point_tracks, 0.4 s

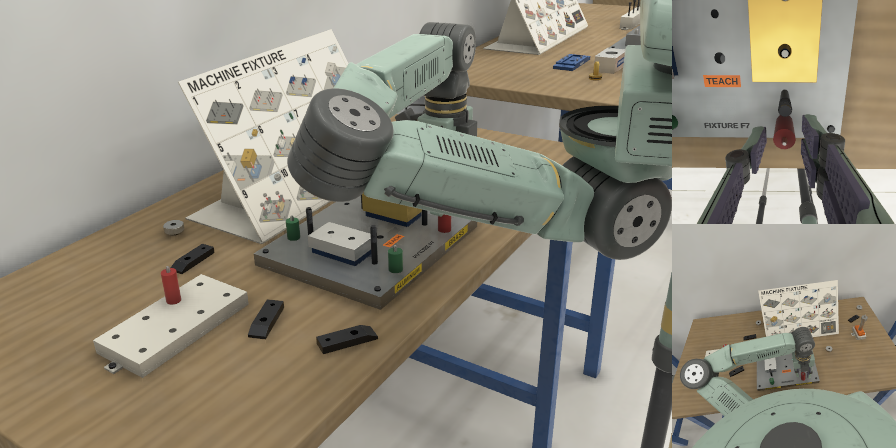R 175 -41 1164, 6 89 45, 59 -39 70, 36. Base. Camera 581, -6 -89 -45
0: (444.4, 127.4, 1.110)
1: (434.9, 204.4, 1.145)
2: (451.9, 191.6, 1.184)
base: (0.000, 0.000, 0.000)

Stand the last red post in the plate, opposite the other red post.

0: (433.6, 92.2, 1.077)
1: (423.5, 172.9, 1.111)
2: (442.5, 160.1, 1.152)
